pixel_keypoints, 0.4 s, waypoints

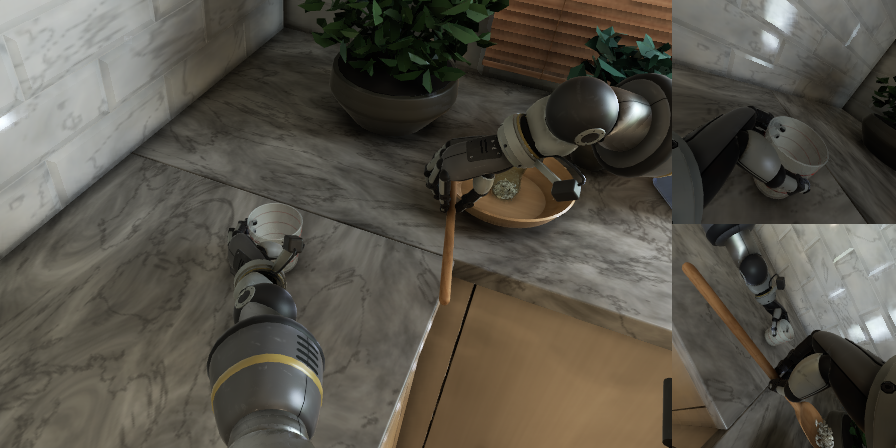R 149 -27 775, -12 56 82, -99 -13 -6, 4, tips 14 26 104, 17 44 106, 2 42 104, -12 56 103, -24 62 92. L -91 18 869, 42 -23 88, 87 37 -32, 69, tips 13 1 104, 18 -81 105, 3 -80 105, -11 -77 102, -23 -77 91. Camera 657, 5 -74 -67

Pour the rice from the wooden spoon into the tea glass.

R657367585639453576626447580t502529487i499481490m502492495r500499500l500500500 L391551500459531503417503497t500485501i500511501m500502500r500502500l500500500
